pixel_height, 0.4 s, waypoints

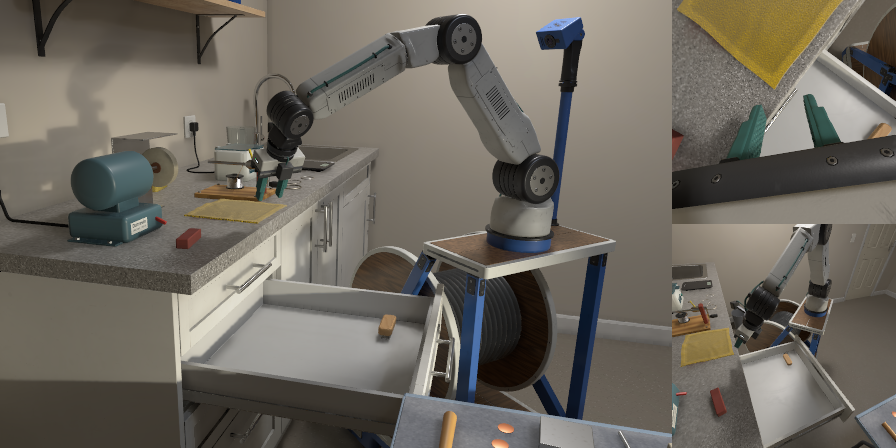R -153 279 1328, -25 87 43, 82 -5 57, 43. Camera 657, 1 26 97, 100 -2 0

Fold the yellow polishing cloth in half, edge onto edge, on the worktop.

R258192377494509502500
